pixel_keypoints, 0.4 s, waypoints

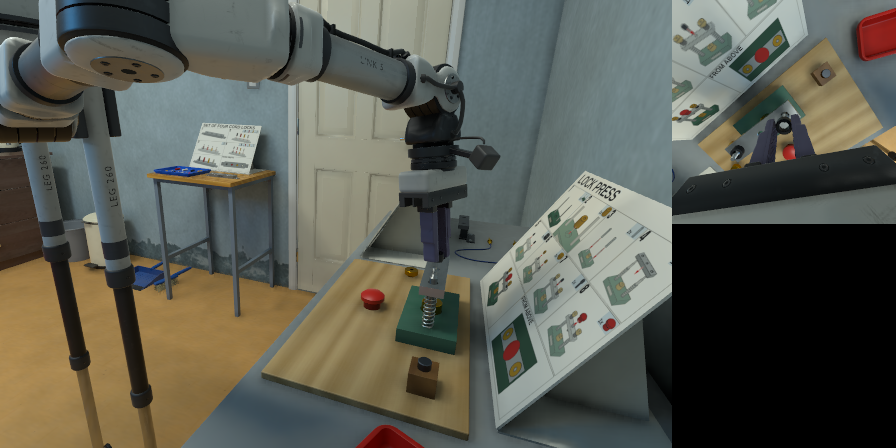R 149 40 532, 8 98 17, -71 18 -68, 21. Base. Camera 352, 4 -95 -29

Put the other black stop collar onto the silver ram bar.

R595436508604551505592560511 B500500500
